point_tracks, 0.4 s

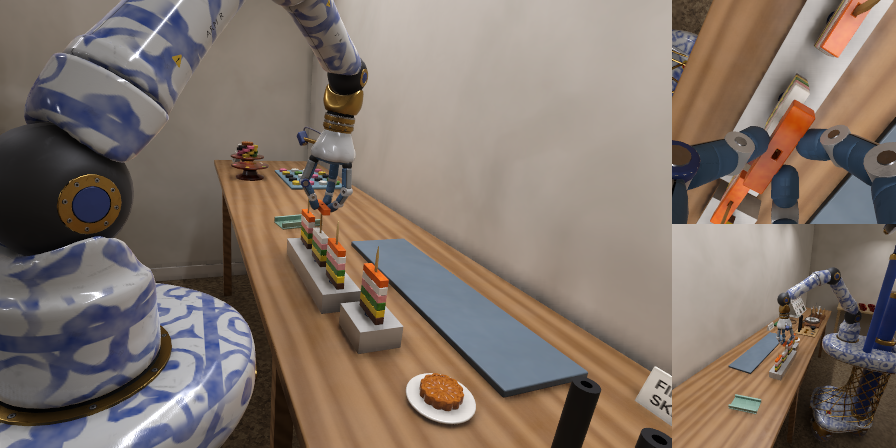R -23 -42 815, -18 93 32, 92 5 38, 19, tips 0 -19 147, 15 9 145, -14 9 145. Base. Camera 383, 7 -95 -31
0: (334.1, 144.3, 0.777)
1: (314.9, 201.7, 0.808)
2: (332.6, 202.9, 0.823)
3: (0.000, -0.019, 0.147)
4: (0.015, 0.009, 0.145)
5: (-0.014, 0.009, 0.145)
base: (0.000, 0.000, 0.000)

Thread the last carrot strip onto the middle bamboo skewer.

0: (333.4, 166.5, 0.790)
1: (317.8, 222.4, 0.823)
2: (328.7, 222.9, 0.833)
3: (0.000, -0.016, 0.146)
4: (0.013, 0.007, 0.145)
5: (-0.012, 0.007, 0.144)
